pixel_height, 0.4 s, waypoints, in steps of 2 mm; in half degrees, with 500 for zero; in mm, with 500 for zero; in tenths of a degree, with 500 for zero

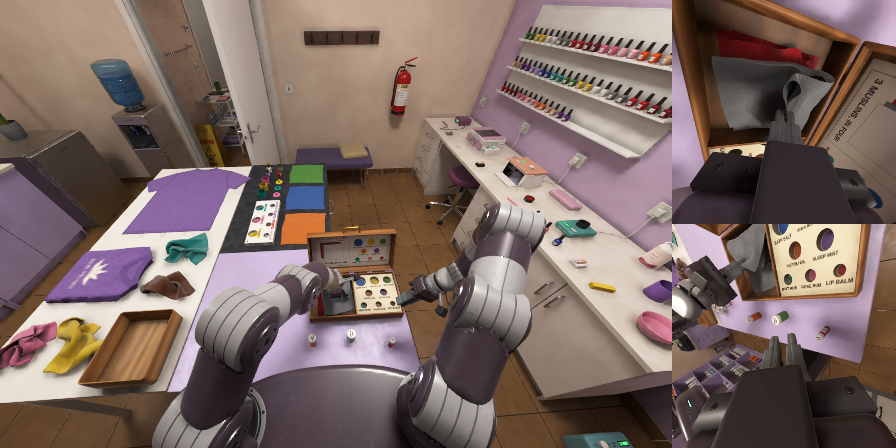R 228 742 359, -62 78 -1, 78 62 6, 11. L -1 870 475, 5 93 36, -12 -35 93, 3. Base. Camera 1756, 0 71 71, 100 0 0

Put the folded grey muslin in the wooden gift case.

R402300509500500500500 L335289443499500499503 B500500500
